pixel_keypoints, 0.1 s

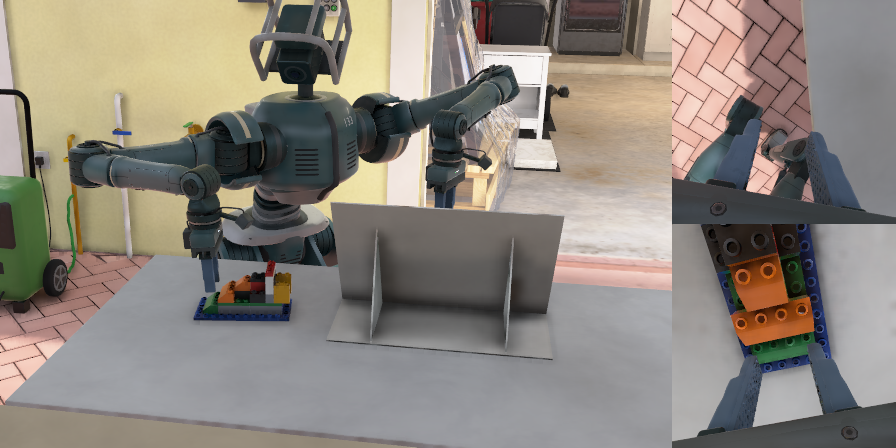R -251 116 1704, 6 94 33, -1 33 -94, 41. L 246 -20 1911, -1 94 33, -51 28 -81, 40. Base. Camera 737, 1 -94 -33

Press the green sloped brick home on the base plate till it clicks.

R370509502378582502374600502 L609409500 B500500500
